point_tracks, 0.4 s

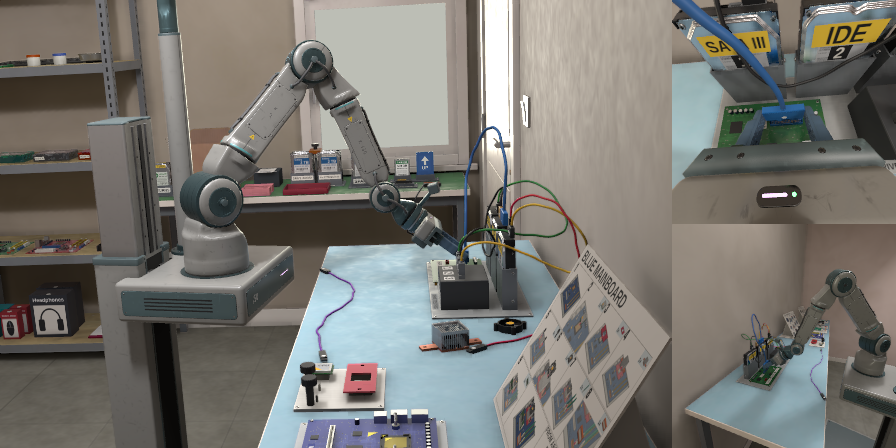R 295 66 1983, 81 58 6, -8 21 -97, 56. Base. Camera 571, -5 -98 -22
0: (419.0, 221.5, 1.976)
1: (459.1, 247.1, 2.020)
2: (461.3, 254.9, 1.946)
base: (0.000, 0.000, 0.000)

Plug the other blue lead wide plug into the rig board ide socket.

0: (419.1, 221.5, 1.976)
1: (459.3, 247.6, 2.015)
2: (461.2, 254.4, 1.951)
